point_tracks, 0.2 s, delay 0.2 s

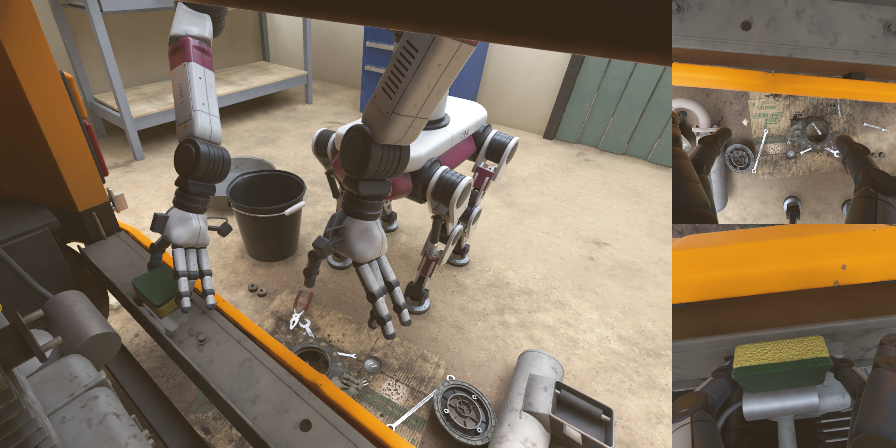R -305 111 678, -32 94 13, 76 34 -55, 78, tips 0 -52 145, 23 99 133, 0 44 147, -23 97 134. L 7 116 588, -19 91 38, -76 -38 53, 112, tips 0 65 145, 23 -102 129, 0 -64 147, -23 -102 129. Camera 927, 2 -82 -58
0: (184.5, 221.8, 0.663)
1: (153.3, 272.9, 0.705)
2: (181.2, 296.0, 0.651)
3: (0.000, -0.052, 0.145)
4: (0.023, 0.099, 0.133)
5: (0.000, 0.044, 0.147)
6: (-0.023, 0.097, 0.134)
10: (355.6, 228.1, 0.542)
11: (309.1, 277.8, 0.622)
12: (373.8, 318.4, 0.553)
13: (0.000, 0.065, 0.145)
14: (0.023, -0.102, 0.129)
15: (0.000, -0.064, 0.147)
16: (-0.023, -0.102, 0.129)

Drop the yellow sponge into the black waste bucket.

0: (175.2, 223.6, 0.657)
1: (146.5, 276.7, 0.696)
2: (169.4, 296.5, 0.650)
3: (0.000, -0.049, 0.145)
4: (0.023, 0.100, 0.131)
5: (0.000, 0.039, 0.146)
6: (-0.023, 0.100, 0.131)
10: (355.5, 227.9, 0.542)
11: (309.0, 277.7, 0.622)
12: (373.7, 318.3, 0.553)
